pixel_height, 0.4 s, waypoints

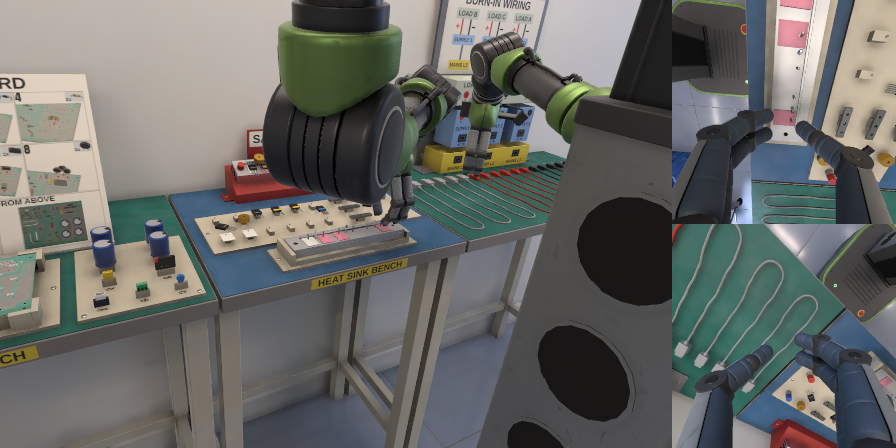R 315 280 911, 0 100 0, -28 0 -96, 24, tips 0 -21 145, 12 20 146, -12 20 146. L 116 333 751, 0 100 0, -48 0 88, 24, tips 0 21 145, 12 -20 147, -12 -20 146. Base. Camera 392, 3 43 90, 100 -7 0

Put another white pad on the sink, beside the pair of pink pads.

R471165112500500500501t500500500i500500500m500500500 L303208063500500500501t500500500i500500500m500500500 B500500500
